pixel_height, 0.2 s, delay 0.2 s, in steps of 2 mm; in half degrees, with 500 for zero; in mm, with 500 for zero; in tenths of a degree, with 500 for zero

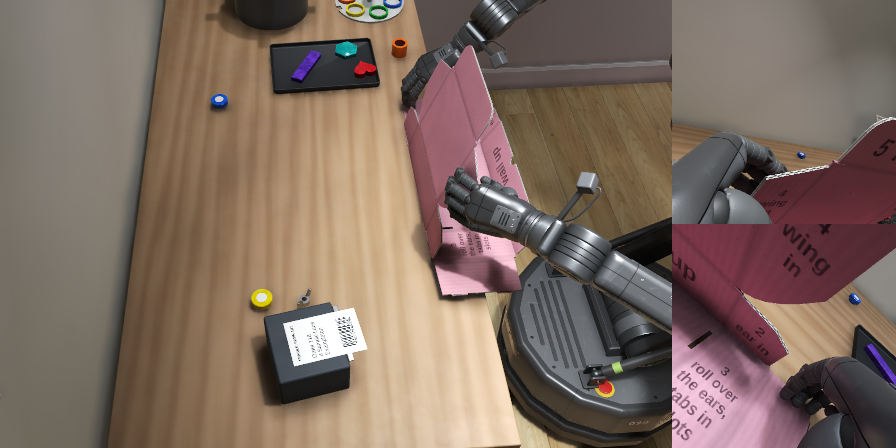R 207 1019 1145, -2 100 -1, -98 -2 -19, 73, tips 16 3 124, 21 90 125, 4 92 126, -12 91 122, -28 92 108. L 231 874 797, -18 40 90, 95 32 4, 32, tips 15 -23 125, 22 -70 125, 5 -70 125, -13 -71 122, -28 -73 109. Base. Camera 1836, 0 78 63, 100 0 0

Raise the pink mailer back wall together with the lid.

R432107402500502498486t506502501i500500500m498498501r500500500l500500500 L503193459499500532499t500500500i500501500m499500500l500500500
